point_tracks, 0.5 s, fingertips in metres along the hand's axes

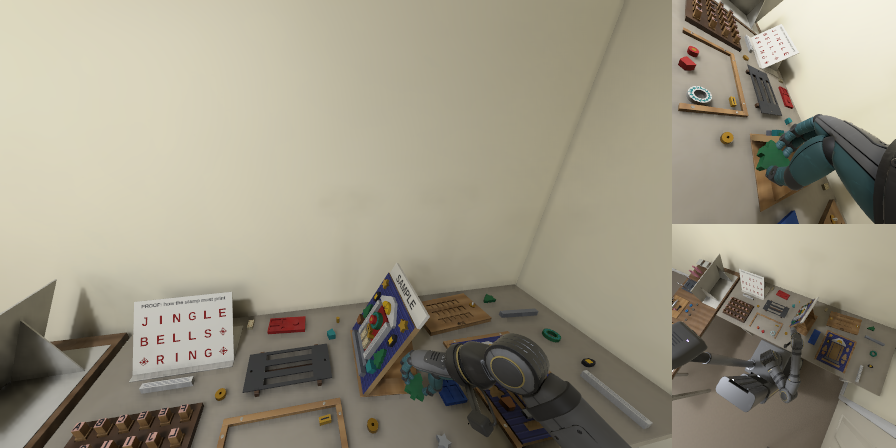R 171 337 470, -3 89 46, -73 -34 59, 21, tips 12 23 104, 20 57 105, 5 56 105. Base. Camera 643, 0 -92 -39
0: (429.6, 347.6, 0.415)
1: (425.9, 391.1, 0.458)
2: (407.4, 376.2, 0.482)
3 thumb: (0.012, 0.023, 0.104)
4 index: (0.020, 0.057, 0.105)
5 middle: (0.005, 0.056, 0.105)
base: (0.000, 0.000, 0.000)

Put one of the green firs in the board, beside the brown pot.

0: (493.5, 342.4, 0.475)
1: (479.8, 377.4, 0.526)
2: (467.5, 373.7, 0.531)
3 thumb: (0.015, 0.039, 0.099)
4 index: (0.018, 0.047, 0.102)
5 middle: (0.005, 0.049, 0.102)
